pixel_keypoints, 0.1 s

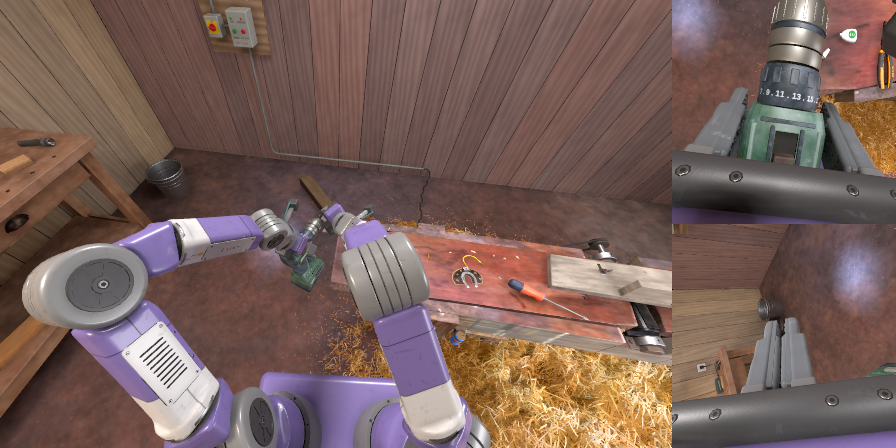R -28 -39 838, -38 -29 88, 50 73 46, 5. L -102 62 780, 22 22 95, 88 37 -29, 65. Camera 1675, 0 -62 -79

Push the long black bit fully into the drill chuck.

R504497499488478502490484497 L449518494475536497454521493
